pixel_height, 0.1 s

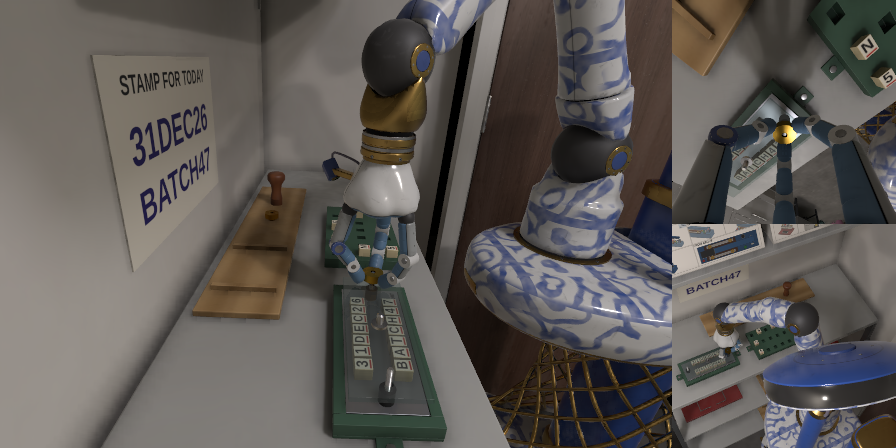R 62 248 415, -1 100 0, 97 1 24, 22, tips 0 -19 146, 17 9 146, -16 10 146. Base. Camera 307, 2 40 91, 100 -5 0

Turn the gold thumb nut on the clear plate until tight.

R372270059500554500485t500504498i494497498m507497497 B500500500
